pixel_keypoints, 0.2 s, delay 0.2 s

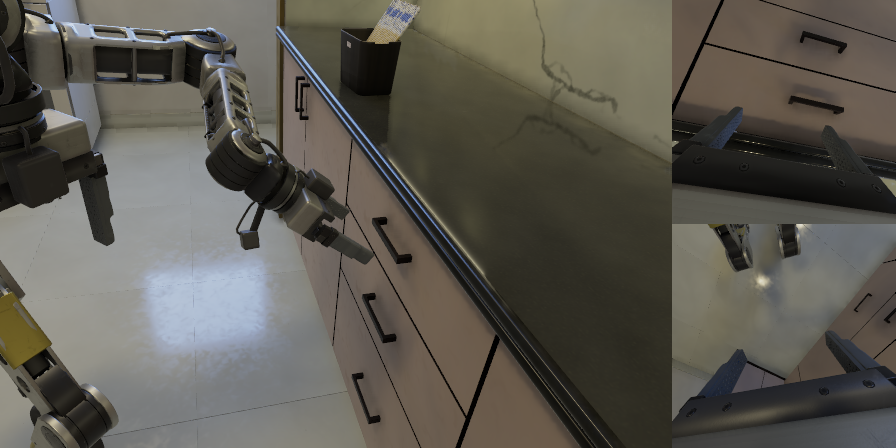R -258 34 414, -7 84 54, 49 -44 75, 110. L 23 12 712, 72 44 54, -27 -54 80, 110. Camera 544, 7 -84 -54

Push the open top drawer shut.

done
